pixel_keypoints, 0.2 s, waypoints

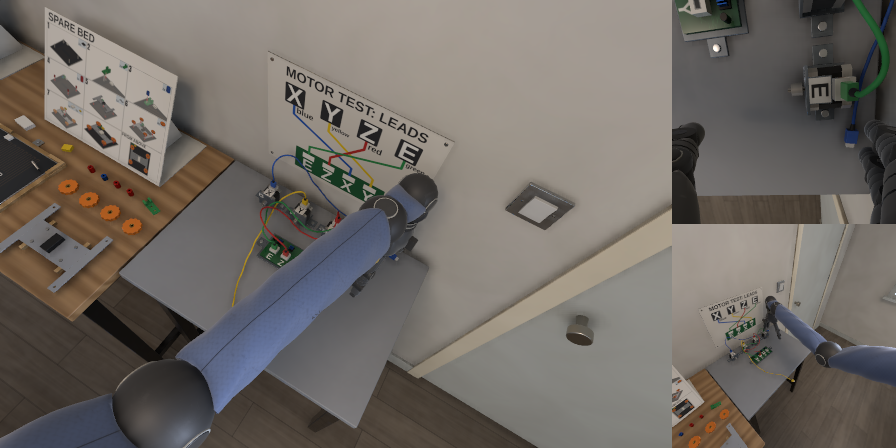R 102 100 884, -19 60 78, 60 -56 57, 152, tips 0 -92 177, 15 91 178, -15 91 178. Base. Camera 838, 15 -53 -83

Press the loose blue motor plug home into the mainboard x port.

R554519506519593506557529506t500500500i500500500m500500500 B500500500
